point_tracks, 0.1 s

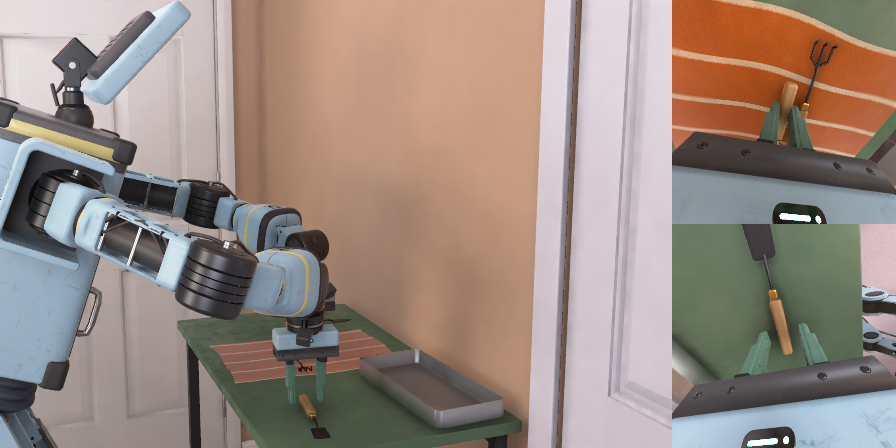R -54 305 1497, 0 99 16, -97 4 -24, 41. L -62 254 1775, 0 99 16, -94 5 -33, 14. Base. Camera 579, 0 -99 -17
0: (304.4, 328.7, 1.478)
1: (321.6, 391.8, 1.505)
2: (288.4, 394.9, 1.490)
10: (306.0, 287.4, 1.756)
11: (298.4, 343.3, 1.770)
12: (313.6, 341.7, 1.781)
base: (0.000, 0.000, 0.000)

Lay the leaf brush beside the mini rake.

0: (304.7, 334.8, 1.482)
1: (321.8, 397.5, 1.509)
2: (288.8, 400.8, 1.494)
10: (305.9, 294.4, 1.759)
11: (301.8, 349.8, 1.775)
12: (310.7, 348.8, 1.781)
